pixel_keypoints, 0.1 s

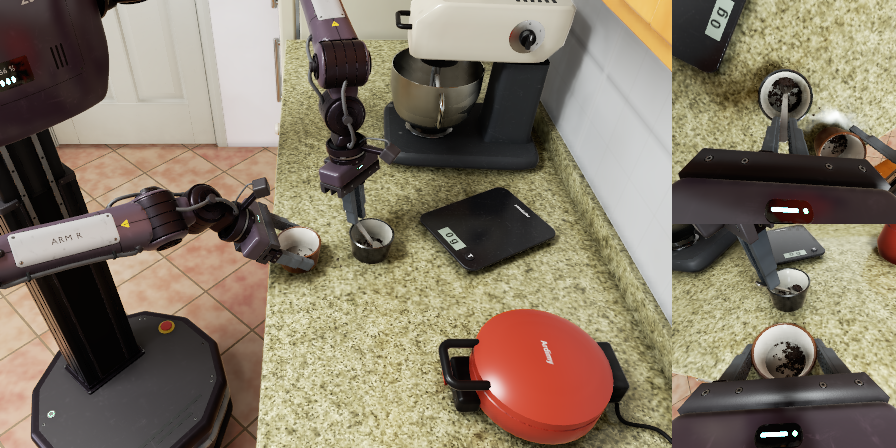R -67 40 1028, 74 31 60, 29 65 -70, 83. L 37 -18 1041, 13 81 57, -63 52 -58, 11. Camera 762, 2 -74 -68

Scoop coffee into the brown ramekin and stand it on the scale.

R408500500457507496469556505 L500395515513486507519478501
